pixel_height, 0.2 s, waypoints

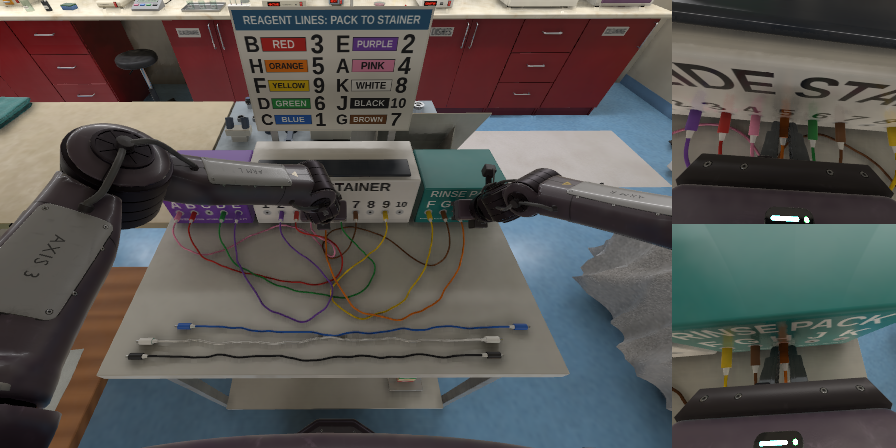R 346 601 531, 0 82 57, 100 0 0, 12. L -30 601 528, 1 82 57, 100 -2 0, 12. Base. Head 0 50. Camera 660, 0 77 64, 100 0 0

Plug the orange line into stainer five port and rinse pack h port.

R460214060501501501488 L325215059500500500488 B499500500 E501500
